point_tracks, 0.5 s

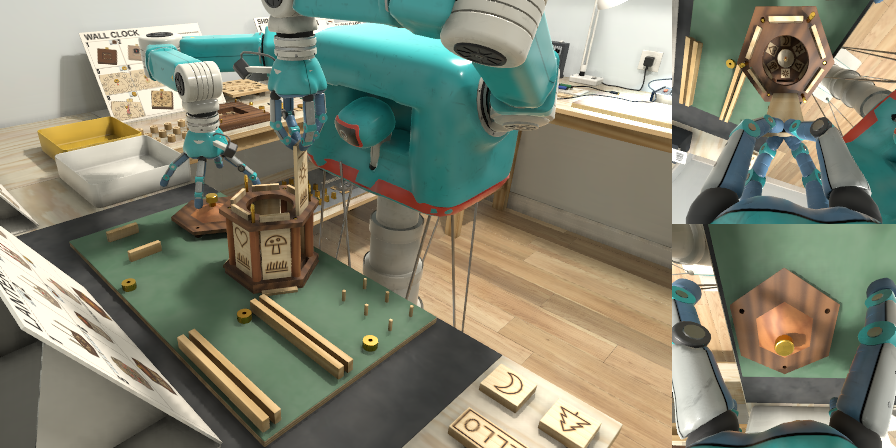R -254 -73 1036, -2 87 49, -100 -2 0, 126, tips 0 -94 108, 94 0 109, 0 92 111, -94 0 109. L -55 -127 791, 1 89 46, -48 -40 78, 6, tips 0 9 121, 10 0 122, 0 -10 122, -9 0 122. Base. Camera 524, 2 -88 -48
0: (203.1, 130.0, 0.978)
1: (245.7, 187.8, 1.036)
2: (173.4, 186.4, 1.036)
3: (0.000, -0.094, 0.108)
4: (0.094, 0.000, 0.109)
5: (0.000, 0.092, 0.111)
6: (-0.094, 0.000, 0.109)
10: (295.2, 60.2, 0.736)
11: (295.6, 138.4, 0.801)
12: (302.6, 142.9, 0.781)
13: (0.000, 0.009, 0.121)
14: (0.010, 0.000, 0.122)
15: (0.000, -0.010, 0.122)
16: (-0.009, 0.000, 0.122)
base: (0.000, 0.000, 0.000)

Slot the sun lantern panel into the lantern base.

0: (203.1, 130.1, 0.978)
1: (245.7, 187.8, 1.036)
2: (173.4, 186.5, 1.036)
4: (0.095, 0.000, 0.109)
5: (0.000, 0.094, 0.109)
6: (-0.095, 0.000, 0.109)
10: (298.4, 103.8, 0.767)
11: (297.6, 176.2, 0.830)
12: (302.9, 180.4, 0.814)
13: (0.000, -0.007, 0.111)
14: (-0.016, 0.000, 0.103)
15: (0.000, 0.015, 0.104)
16: (0.016, 0.000, 0.104)
